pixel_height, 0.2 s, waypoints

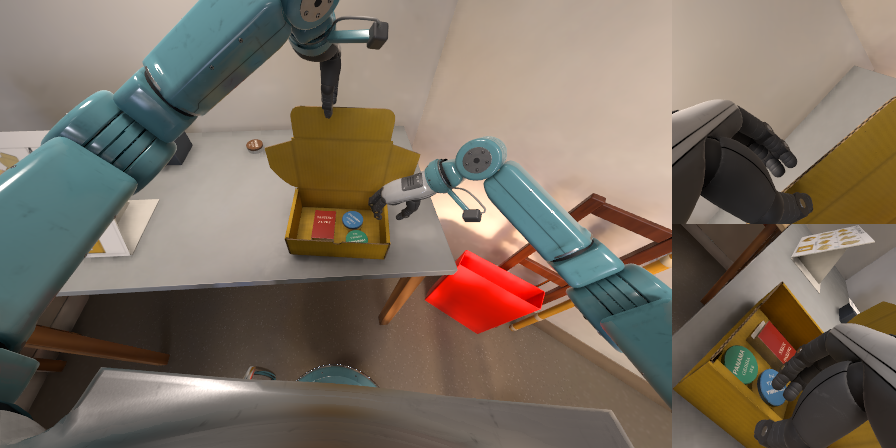R 127 451 341, -5 99 14, -99 -7 10, 32, tips 15 23 124, 21 70 125, 4 70 125. L -13 241 449, 0 100 3, -7 3 -100, 28, tips 15 -26 125, 21 -68 126, 4 -70 125. Base. Head 4 55. Camera 552, 0 82 57, 100 0 0

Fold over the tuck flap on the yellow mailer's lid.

R386218078500500500492t500503500i500497500m499498500 L328113289497500501490t500495500i500506500m500506500 B500500500
